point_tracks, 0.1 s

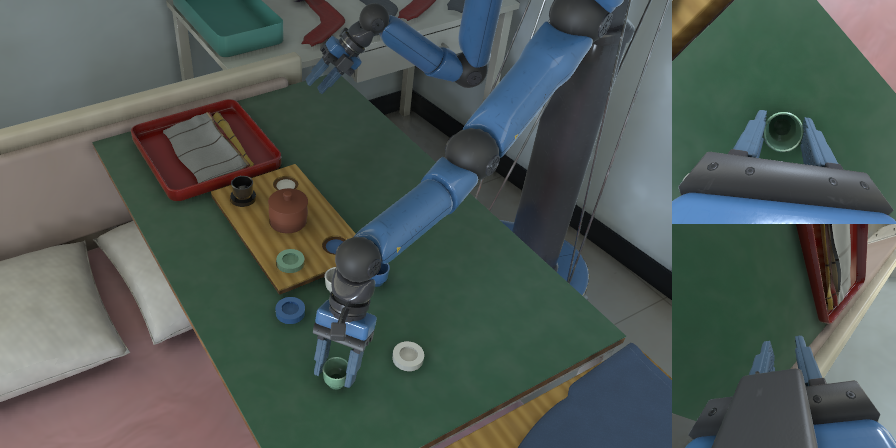R -51 -367 1904, -66 66 37, -71 -38 -60, 33. L -1 262 1287, -17 91 37, -91 -29 30, 49. Base. Camera 1097, 2 -74 -67
0: (346.0, 48.5, 1.859)
1: (322.8, 87.5, 1.919)
2: (308.3, 77.7, 1.888)
10: (346.3, 312.3, 1.242)
11: (317.0, 364.4, 1.297)
12: (352.2, 377.9, 1.277)
base: (0.000, 0.000, 0.000)

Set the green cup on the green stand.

0: (346.1, 48.5, 1.860)
1: (322.9, 87.5, 1.919)
2: (308.3, 77.6, 1.888)
10: (346.4, 309.1, 1.237)
11: (317.9, 361.9, 1.291)
12: (351.2, 374.6, 1.272)
